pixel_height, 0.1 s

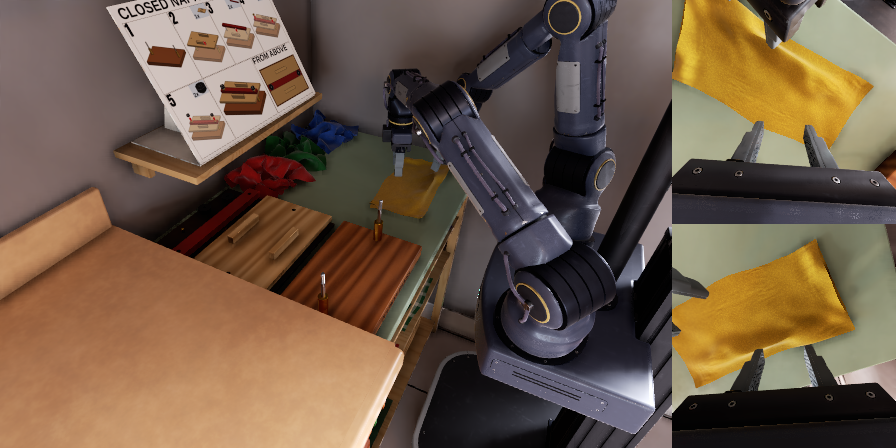R 298 612 1072, -18 98 9, 69 6 72, 50. L 172 603 1038, 2 100 0, -4 0 -100, 50. Base. Camera 680, 1 61 79, 100 -1 0

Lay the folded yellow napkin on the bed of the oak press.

R438166062503484499500 L395165067499517497500 B500500500
